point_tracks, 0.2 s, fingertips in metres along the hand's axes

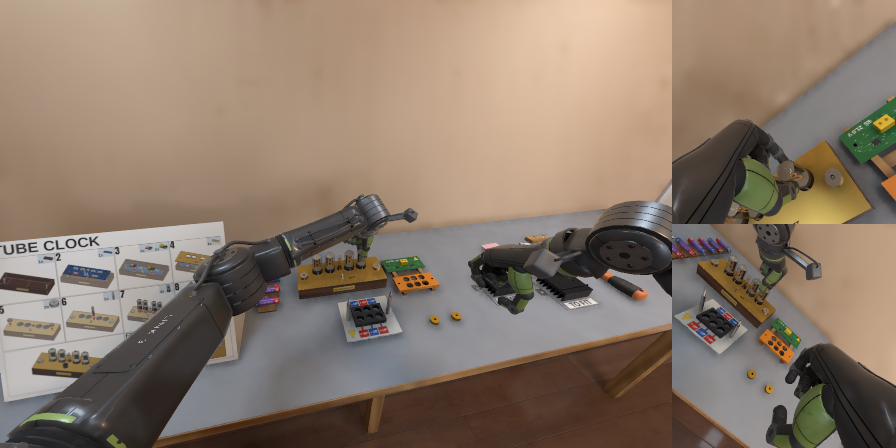R 289 135 452, 1 86 51, -31 -48 82, 17, tips 17 24 106, 17 70 108, 6 44 74, -10 41 66, -22 39 60. L 74 85 707, 1 84 54, 16 53 -83, 10, tips 15 -30 124, 15 -66 125, 7 -45 63, -10 -43 56, -22 -42 51. Base. Camera 1327, 0 -86 -52
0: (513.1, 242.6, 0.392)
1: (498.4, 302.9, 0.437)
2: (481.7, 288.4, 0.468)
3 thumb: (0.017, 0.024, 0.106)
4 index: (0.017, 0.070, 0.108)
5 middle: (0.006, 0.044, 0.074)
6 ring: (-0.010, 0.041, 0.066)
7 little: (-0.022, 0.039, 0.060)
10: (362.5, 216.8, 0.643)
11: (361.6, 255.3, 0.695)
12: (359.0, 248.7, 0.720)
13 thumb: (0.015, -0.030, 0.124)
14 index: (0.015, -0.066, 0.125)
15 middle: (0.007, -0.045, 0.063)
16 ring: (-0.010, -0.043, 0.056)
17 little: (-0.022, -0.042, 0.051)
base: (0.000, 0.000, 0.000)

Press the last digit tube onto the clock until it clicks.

0: (511.9, 242.2, 0.395)
1: (497.7, 302.2, 0.440)
2: (481.0, 287.8, 0.471)
3 thumb: (0.017, 0.024, 0.107)
5 middle: (0.006, 0.044, 0.073)
7 little: (-0.021, 0.039, 0.060)
10: (362.6, 217.8, 0.647)
11: (361.6, 256.3, 0.698)
12: (358.9, 249.8, 0.724)
13 thumb: (0.015, -0.028, 0.124)
14 index: (0.015, -0.068, 0.125)
